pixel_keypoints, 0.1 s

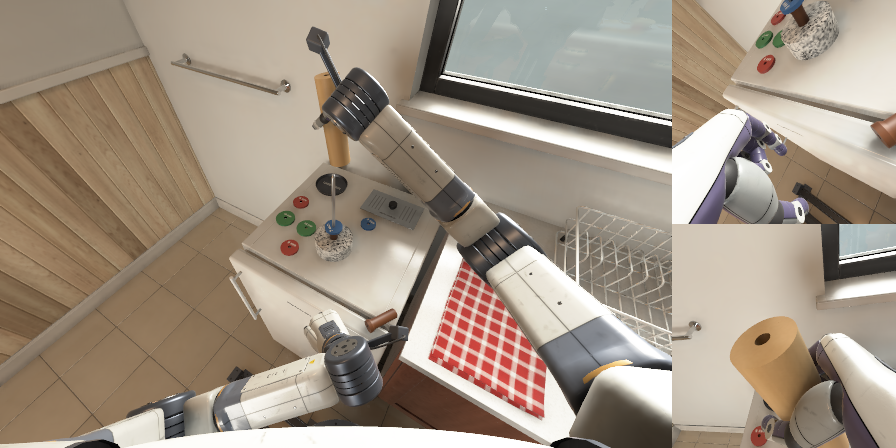R -20 -225 576, -56 5 83, 66 -57 49, 19, tips 16 20 124, 21 57 127, 4 52 124, -12 60 121, -28 90 109. L -7 264 607, 0 65 76, 44 69 -58, 33, tips 15 -14 124, 15 -80 126, 6 -44 74, -10 -40 66, -21 -39 60. Base. Head 0 49. Camera 715, 0 -65 -76

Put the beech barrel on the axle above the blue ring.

R514323543477360542485354529t503516498i499484495m500500501r500500500l500500500 L496642498501688499491655499t500500501i500500500m500500500r500500500l500500500 B500500500
